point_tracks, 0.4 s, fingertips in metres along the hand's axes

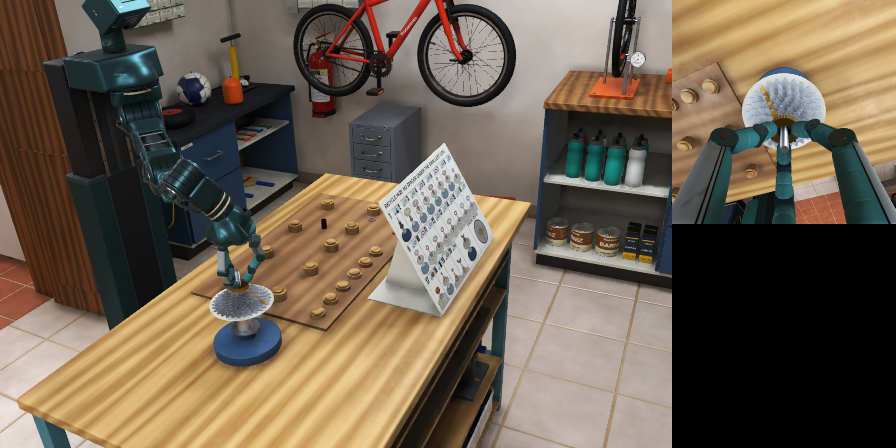R -206 112 1313, 6 89 45, -98 13 -13, 21, tips 0 -19 152, 17 10 152, -16 9 153. Base. Camera 849, -7 -89 -45
0: (229.1, 225.3, 1.260)
1: (246.7, 274.7, 1.316)
2: (227.2, 277.5, 1.311)
3 thumb: (0.000, -0.019, 0.152)
4 index: (0.017, 0.010, 0.152)
5 middle: (-0.016, 0.009, 0.153)
base: (0.000, 0.000, 0.000)

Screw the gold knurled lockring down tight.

0: (229.0, 228.5, 1.263)
1: (246.3, 279.6, 1.312)
2: (227.7, 278.7, 1.321)
3 thumb: (0.000, -0.019, 0.153)
5 middle: (-0.016, 0.010, 0.153)
